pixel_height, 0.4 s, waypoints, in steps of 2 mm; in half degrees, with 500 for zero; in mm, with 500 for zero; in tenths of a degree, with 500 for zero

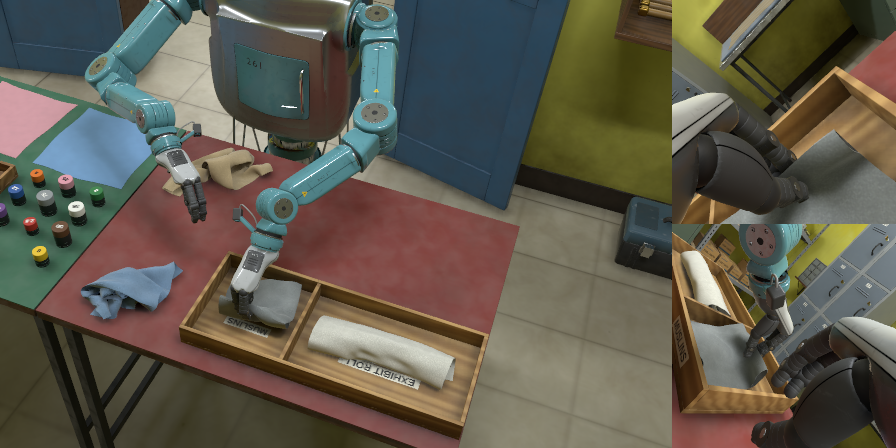R -232 1132 1155, 19 91 -37, 42 -42 -80, 35, tips 15 22 125, 21 72 126, 4 72 125. L -113 1210 963, -4 99 -12, 34 13 93, 0, tips 15 -37 125, 22 -52 126, 3 -52 126. Base. Camera 2025, 4 70 71, 100 -6 0

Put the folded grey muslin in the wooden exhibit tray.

R194211447500500500499t500500500i500499500m500499500 L240317402492500503500t502478492i498516493m502508496 B500500500
